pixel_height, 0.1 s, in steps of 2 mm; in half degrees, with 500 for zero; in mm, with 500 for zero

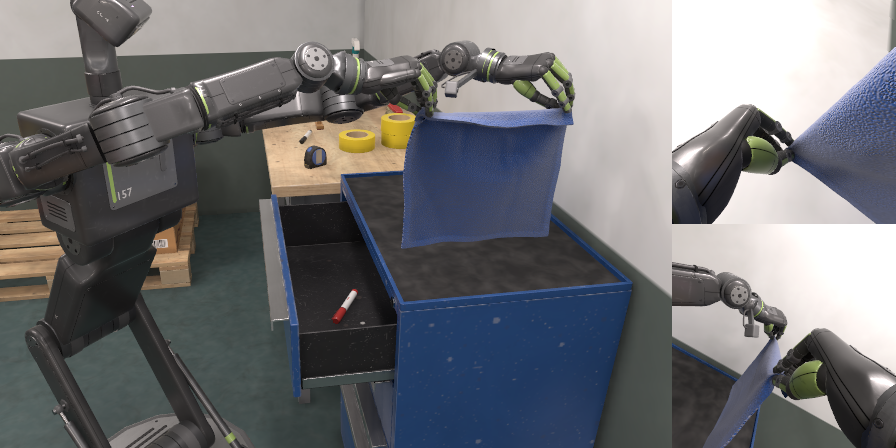R 151 260 1028, 61 77 21, 75 -64 15, 0, tips 16 38 125, 22 52 126, 3 52 126, -12 47 122, -27 49 109. L 421 274 1087, 71 66 -22, -41 65 64, 0, tips 16 -41 124, 24 -55 127, 2 -49 126, -12 -46 122, -28 -49 109. Camera 1560, 0 43 90, 100 0 0

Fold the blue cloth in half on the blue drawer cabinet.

R421106650t503535482i497478491m502491495r500501500l499500500 L562105643t504467482i495522490m503511494l500500500
